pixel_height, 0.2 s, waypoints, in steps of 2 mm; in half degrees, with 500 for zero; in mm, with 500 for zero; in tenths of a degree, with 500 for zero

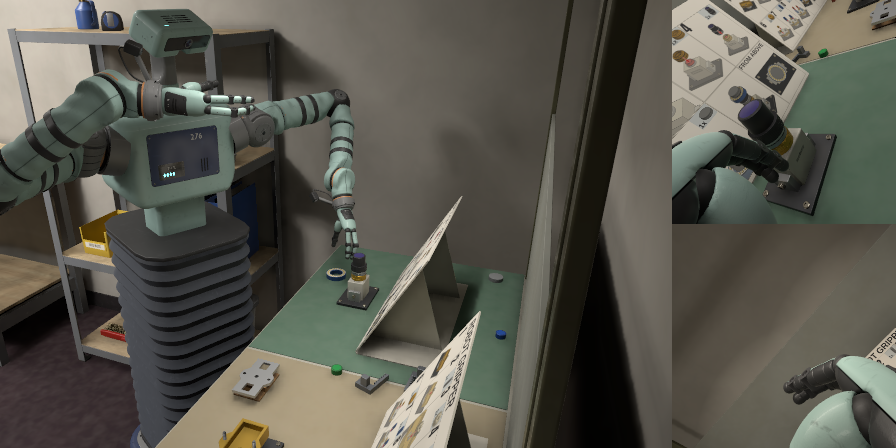R -181 143 941, 69 -5 72, 71 22 -67, 81, tips 13 -10 103, 18 89 104, 3 90 105. L 18 642 1372, -18 98 -10, -50 0 87, 77, tips 13 5 104, 20 -84 105, 6 -84 105. Base. Camera 1589, 0 38 92, 100 0 0

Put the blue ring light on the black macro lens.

R230092723 L340249470495472506499t500500500i500501500m500500500 B500500500
